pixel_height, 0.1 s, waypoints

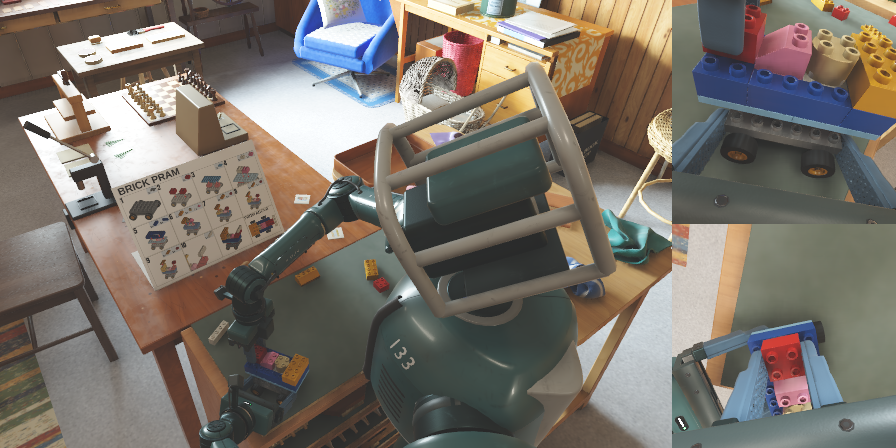R -184 943 704, -1 100 0, 41 1 91, 31. L -152 1016 656, 37 44 82, 91 -1 -41, 95. Base. Camera 1055, -1 64 77, 100 1 0

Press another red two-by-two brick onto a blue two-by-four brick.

R257352103500501499491 L270389035499500501488 B500500500
